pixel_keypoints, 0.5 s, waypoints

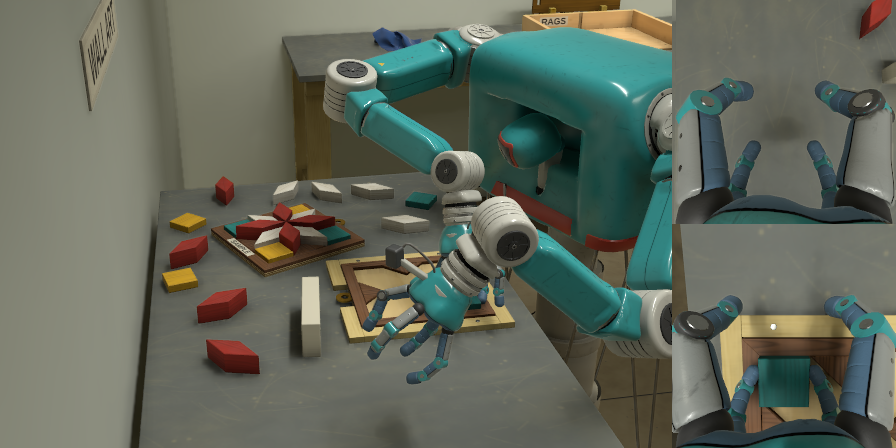R 218 126 1436, 8 100 0, -79 7 61, 86, tips 0 -55 123, 54 0 123, 0 45 123, -45 0 122. L 73 163 1133, -62 72 30, -59 -68 42, 75, tips 0 45 123, 44 0 123, 0 -44 123, -44 0 123. Base. Camera 759, -2 -91 -42

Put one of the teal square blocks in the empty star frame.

R624505499661613498602614501t500496500i504500500m500504500r496500500 L616589500532644501579729499t500500500i500500500m500500500r500500500 B500500500
